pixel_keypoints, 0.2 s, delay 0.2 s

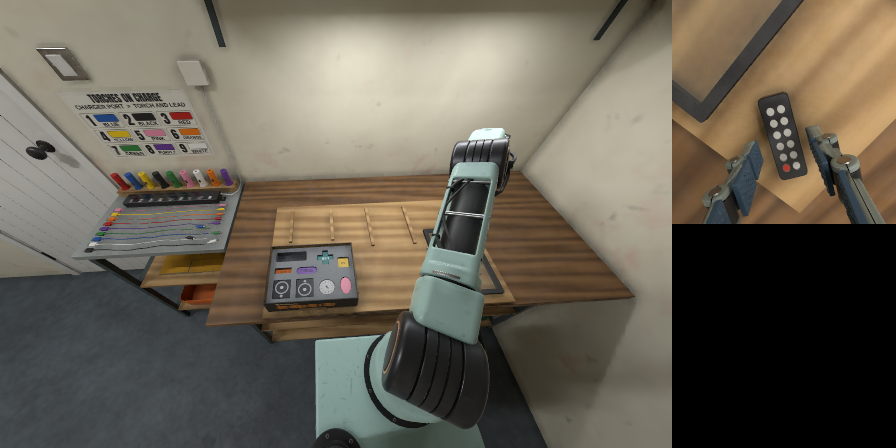R 480 -73 903, 0 63 78, -86 -40 32, 49. Base. Camera 725, 0 -63 -78

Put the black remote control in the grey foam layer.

R628444521624482519606473518 B500500500
